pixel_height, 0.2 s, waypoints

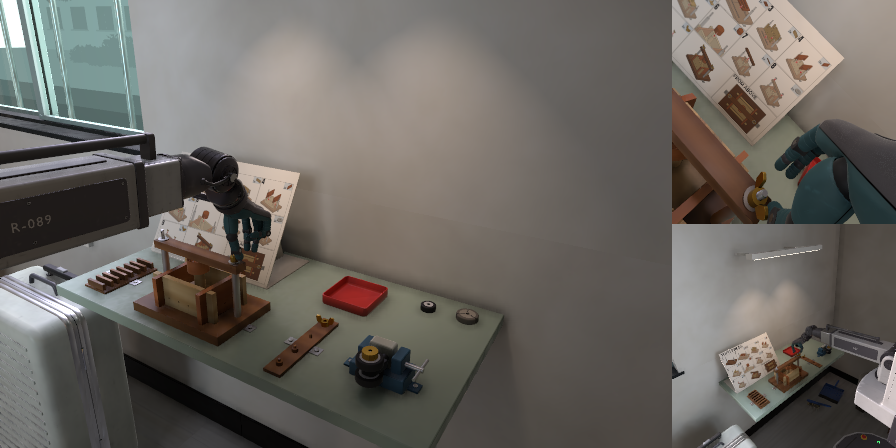R -183 425 934, 0 100 -1, 35 1 94, 33, tips 12 27 121, 23 75 123, 6 75 123, -9 31 78, -19 32 70. Base. Camera 597, 1 36 93, 100 -2 0

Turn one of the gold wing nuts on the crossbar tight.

R235250171501494501508t500491501i500500500m500500500r500500499l500500500 B500500500
